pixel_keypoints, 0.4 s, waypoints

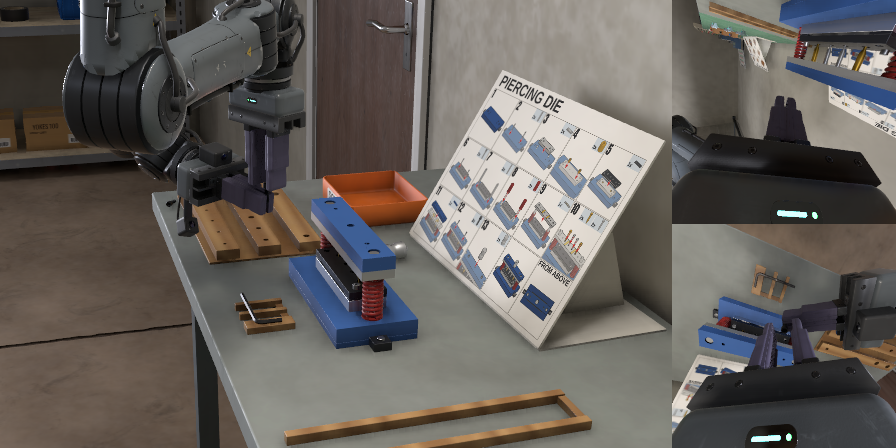R -91 -62 1342, -1 94 35, -73 -25 63, 24. L -100 -30 1363, 72 35 -59, 68 -25 69, 3. Base. Camera 605, 1 -94 -35

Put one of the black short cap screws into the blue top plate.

R429297501435431506426426495 L367422500430462499420467501 B500500500
